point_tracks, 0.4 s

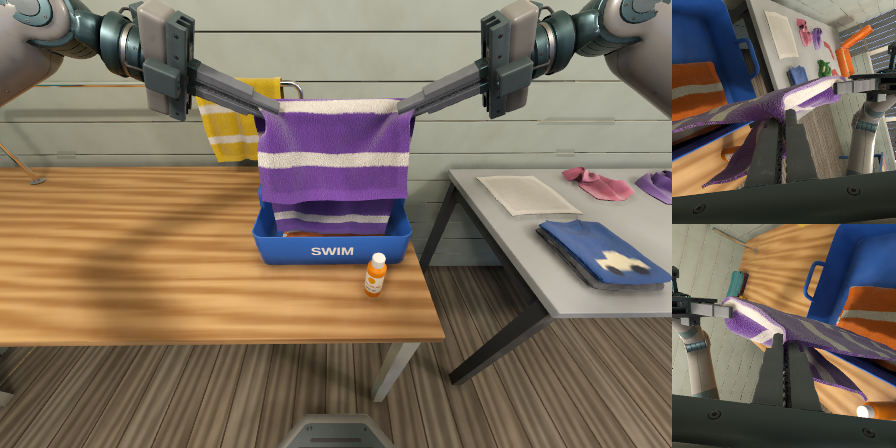R 119 -195 382, -87 23 43, 48 52 71, 3. L -111 -192 379, 87 20 45, 48 -53 -70, 5. Base. Head 0 42. Camera 496, 0 -74 -67
0: (486.6, 72.7, 0.331)
1: (402.9, 103.0, 0.374)
2: (406.4, 114.7, 0.390)
10: (186.8, 74.1, 0.325)
11: (271.8, 102.8, 0.370)
12: (267.7, 115.9, 0.388)
base: (0.000, 0.000, 0.000)
head: (-0.001, 0.734)

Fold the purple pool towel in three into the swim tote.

0: (470.6, 102.6, 0.372)
1: (397.4, 127.9, 0.418)
2: (400.5, 136.5, 0.432)
10: (205.2, 104.4, 0.367)
11: (279.2, 128.0, 0.414)
12: (275.1, 138.2, 0.431)
